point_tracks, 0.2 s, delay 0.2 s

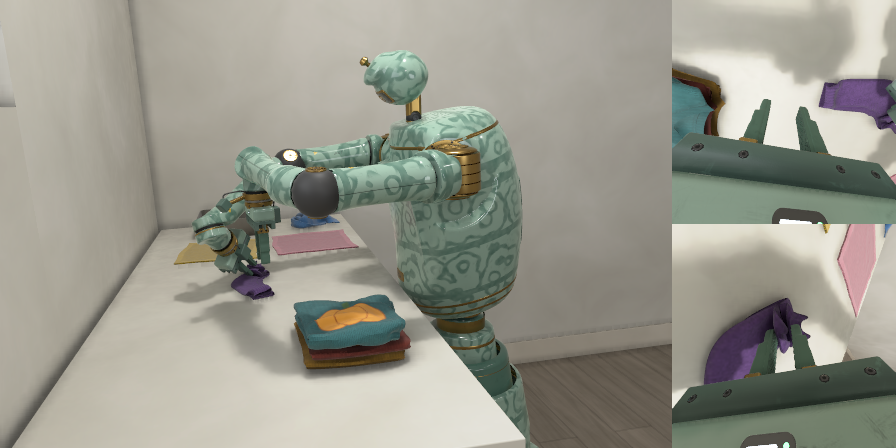R -239 120 1593, 37 51 78, 28 -86 44, 20. L -168 75 1333, 6 98 21, -31 -18 93, 35. Base. Camera 1282, -6 -97 -22
0: (226.8, 245.4, 1.500)
1: (246.4, 272.8, 1.585)
2: (251.4, 259.9, 1.602)
10: (258.0, 204.4, 1.307)
11: (260.2, 252.5, 1.358)
12: (264.9, 258.1, 1.307)
base: (0.000, 0.000, 0.000)

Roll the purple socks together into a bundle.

0: (228.2, 232.3, 1.502)
1: (241.5, 270.2, 1.564)
2: (250.8, 254.8, 1.598)
10: (258.0, 204.3, 1.308)
11: (260.3, 252.5, 1.358)
12: (264.9, 258.0, 1.308)
